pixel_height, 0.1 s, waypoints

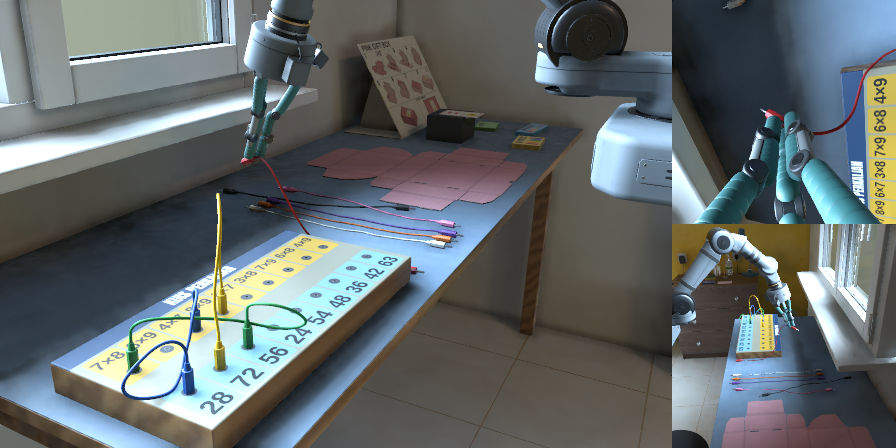R -133 254 1026, -30 94 16, 96 29 4, 6. Camera 430, 0 35 94, 100 0 0

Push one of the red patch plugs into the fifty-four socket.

R260170166456531488494
